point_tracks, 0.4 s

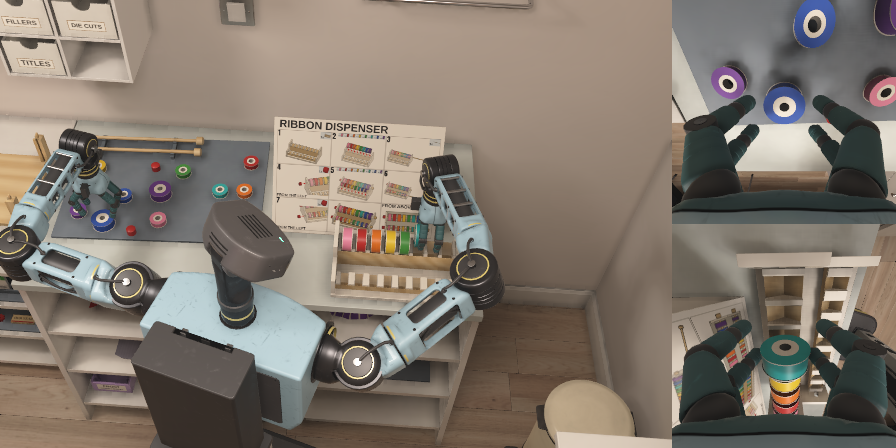R 222 25 1826, -2 64 77, -7 77 -64, 66, tips 19 -41 131, 19 41 131, -19 36 132, -19 -33 132. L -599 -42 1926, -2 64 77, 100 7 -3, 59, tips 19 37 131, 19 -37 131, -19 -37 131, -19 37 131. Base. Camera 1544, 2 -63 -77
0: (434.0, 200.3, 1.733)
1: (427.7, 219.5, 1.853)
2: (427.8, 247.5, 1.798)
3: (0.019, -0.041, 0.131)
4: (0.019, 0.041, 0.131)
5: (-0.019, 0.036, 0.132)
6: (-0.019, -0.033, 0.132)
10: (87.5, 173.9, 1.833)
11: (113.7, 207.5, 1.925)
12: (83.0, 205.3, 1.927)
13: (0.019, 0.037, 0.131)
14: (0.019, -0.037, 0.131)
15: (-0.019, -0.037, 0.131)
16: (-0.019, 0.037, 0.131)
base: (0.000, 0.000, 0.000)

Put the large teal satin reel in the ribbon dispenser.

0: (434.6, 202.0, 1.738)
1: (428.3, 220.9, 1.858)
2: (428.4, 249.0, 1.803)
3: (0.019, -0.042, 0.131)
5: (-0.019, 0.022, 0.130)
6: (-0.019, -0.018, 0.130)
10: (89.0, 177.1, 1.839)
11: (114.9, 210.5, 1.931)
12: (84.4, 208.3, 1.933)
15: (-0.019, -0.038, 0.131)
